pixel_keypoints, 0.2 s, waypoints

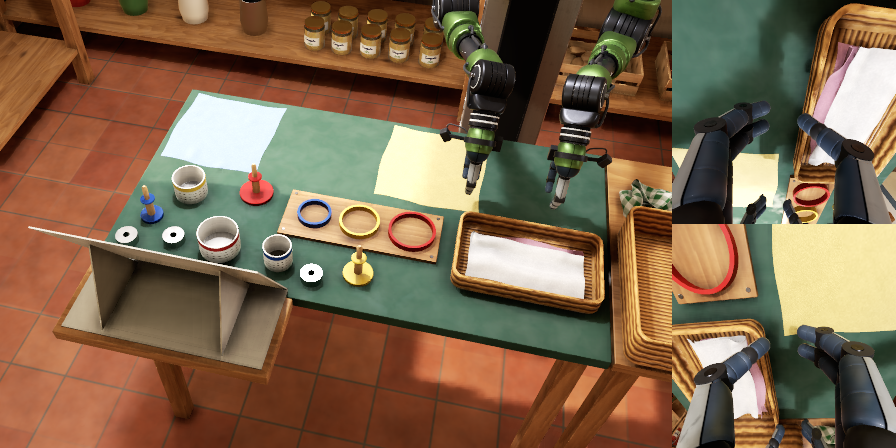R 300 -96 1515, -2 67 74, 22 -72 66, 30, tips 0 -24 146, 12 23 147, -12 23 147. L 480 -63 1490, -2 67 74, -22 72 -66, 30, tips 0 24 145, 12 -23 147, -12 -24 147. Base. Camera 1187, 1 -65 -76

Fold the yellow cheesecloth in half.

R640372501630444502631424499t500500500i500500500m500500500 L729394500715469499715442502t500501500i500500500m500500499 B500396499
